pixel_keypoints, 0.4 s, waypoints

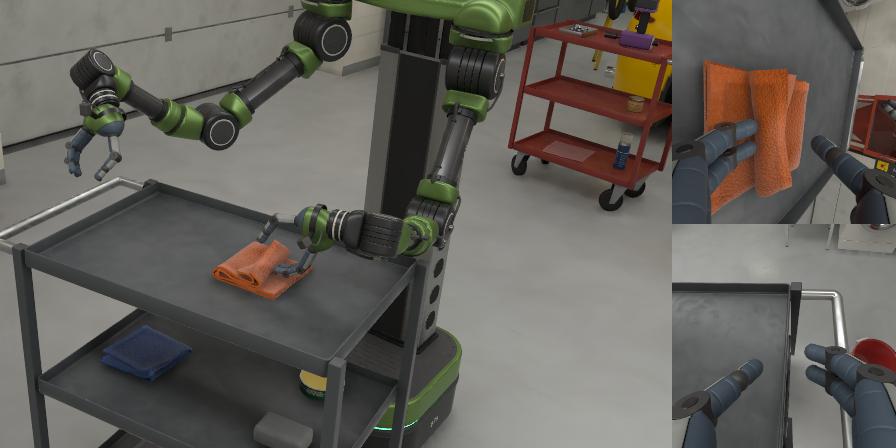R -535 -115 1669, -26 95 -19, -95 -21 25, 40, tips 0 -29 145, 12 28 147, -12 28 147. L -126 58 1554, -78 43 45, -51 -85 -8, 53, tips 0 35 146, 12 -34 147, -12 -35 147. Camera 1637, 8 -89 -44

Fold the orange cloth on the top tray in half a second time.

R270343500264424501242415500t500500500i500500500m500500500 L485504499430520499447563499t500500500i500500500m500500500
